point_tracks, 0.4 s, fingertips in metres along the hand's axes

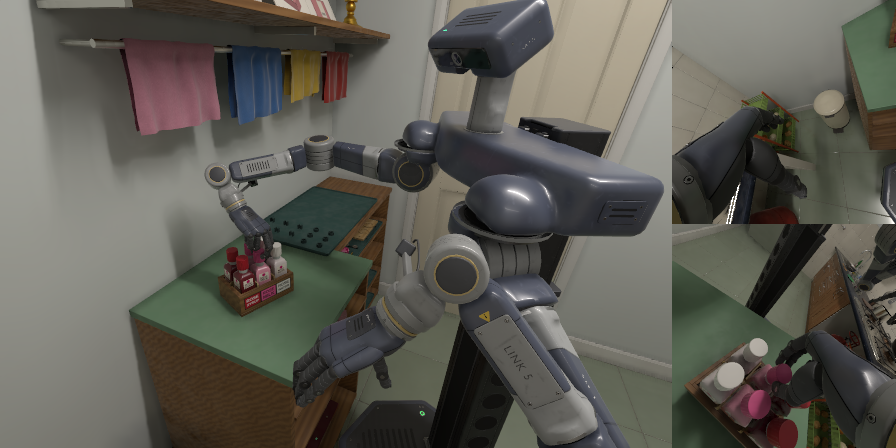R -221 79 965, -4 89 45, 87 25 -43, 24, tips 14 26 124, 24 64 125, 6 66 125, -10 40 60, -21 39 54. L 12 224 477, -4 89 45, 100 2 5, 96, tips 15 12 123, 21 -106 124, 4 -106 125, -13 -107 122, -28 -104 102. Base. Camera 678, 4 -89 -45
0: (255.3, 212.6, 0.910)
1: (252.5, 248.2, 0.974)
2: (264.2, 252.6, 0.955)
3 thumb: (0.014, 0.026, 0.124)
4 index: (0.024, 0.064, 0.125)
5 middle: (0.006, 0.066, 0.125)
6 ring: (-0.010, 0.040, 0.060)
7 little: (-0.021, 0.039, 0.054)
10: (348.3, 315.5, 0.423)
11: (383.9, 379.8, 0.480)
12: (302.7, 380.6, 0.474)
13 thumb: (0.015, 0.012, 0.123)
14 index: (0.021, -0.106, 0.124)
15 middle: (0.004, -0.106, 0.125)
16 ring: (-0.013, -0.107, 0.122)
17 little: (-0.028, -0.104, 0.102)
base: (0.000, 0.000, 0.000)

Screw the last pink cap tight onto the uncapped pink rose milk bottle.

0: (255.2, 212.9, 0.910)
1: (258.2, 248.0, 0.977)
2: (257.8, 253.3, 0.952)
3 thumb: (0.017, 0.050, 0.117)
4 index: (0.022, 0.052, 0.121)
5 middle: (0.005, 0.053, 0.120)
6 ring: (-0.010, 0.041, 0.057)
7 little: (-0.021, 0.040, 0.052)
10: (348.3, 315.5, 0.423)
11: (383.8, 379.9, 0.480)
12: (302.6, 380.7, 0.474)
